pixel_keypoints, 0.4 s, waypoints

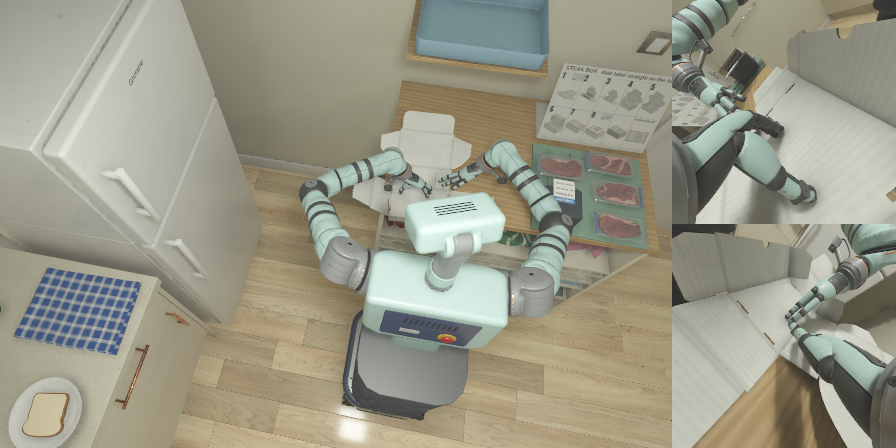R 465 -140 1549, 15 44 88, -99 1 16, 24, tips 46 88 62, 22 118 84, 5 130 84. L 281 -109 1560, 3 44 90, -99 -12 9, 81, tips 13 7 103, 18 -89 104, 3 -90 105. Base. Camera 2250, -1 -44 -90

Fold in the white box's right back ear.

R650416483651444485635445485t500500500i501503496m498501500 L581428504562452503590458504t500499500i501499500m499499501 B500500500
